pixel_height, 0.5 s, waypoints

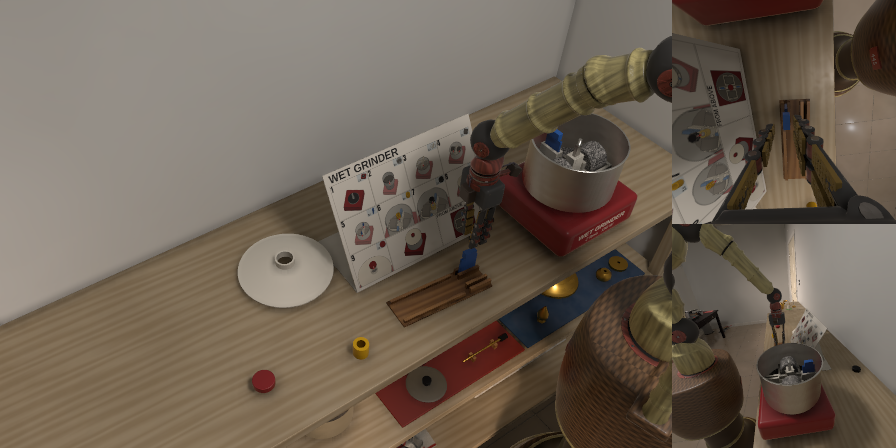R 308 1219 1127, 0 100 0, 47 0 -88, 30. Base. Camera 1360, 0 73 69, 100 1 0

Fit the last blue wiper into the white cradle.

R470247094500500500501 B500500500
